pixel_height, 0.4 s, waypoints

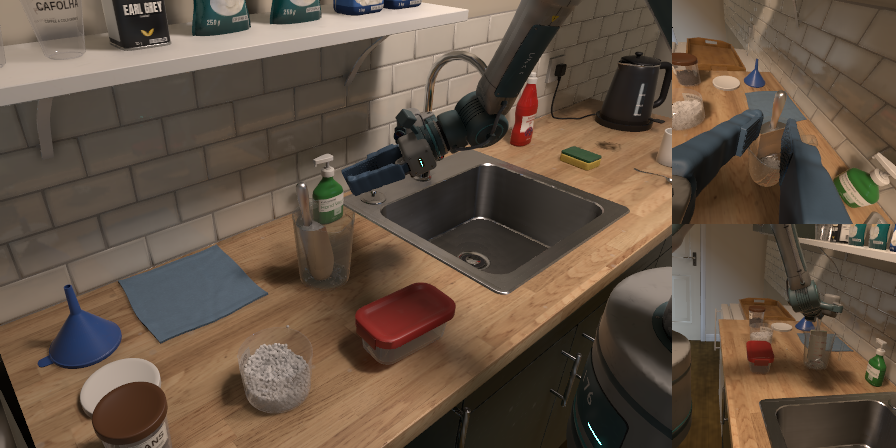R 26 418 866, -91 42 -5, -6 0 100, 27. Camera 643, 0 51 86, 100 0 0

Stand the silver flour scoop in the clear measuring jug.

R354171234500499500500
